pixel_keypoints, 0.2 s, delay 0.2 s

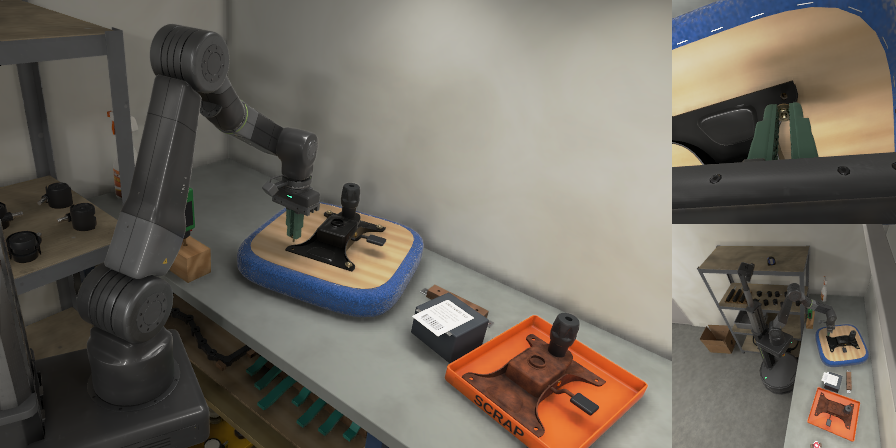R -104 20 1337, -8 88 47, -80 -34 49, 10. Base. Camera 1711, 9 -88 -47

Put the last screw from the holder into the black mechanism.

R460448503460516504453512501 B500500500
